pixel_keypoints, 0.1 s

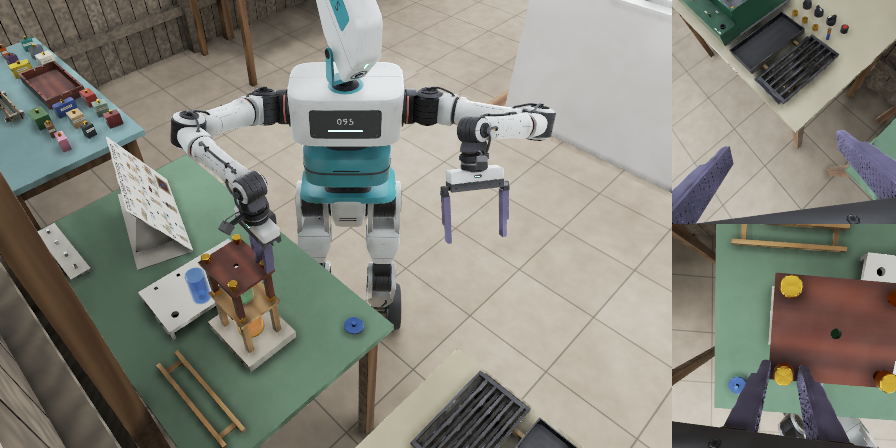R -184 99 1381, 3 70 72, -63 -54 55, 33. L 346 26 1333, 9 96 27, -99 12 -8, 128. Base. Camera 2112, -3 -70 -72

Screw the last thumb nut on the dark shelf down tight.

R422508501437561505419552496 L637444500 B500500500
